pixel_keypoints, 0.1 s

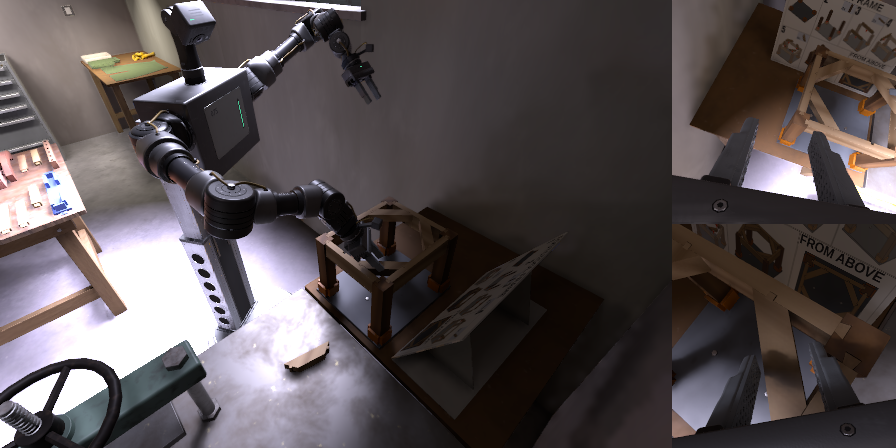R 127 108 984, 62 64 45, -7 62 -78, 45. L 129 -444 1173, 54 83 10, -66 50 -57, 45. Base. Camera 1801, -4 -78 -63

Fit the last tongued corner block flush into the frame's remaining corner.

R505519464528541483531573461 L517266500530315500541307500 B500500500
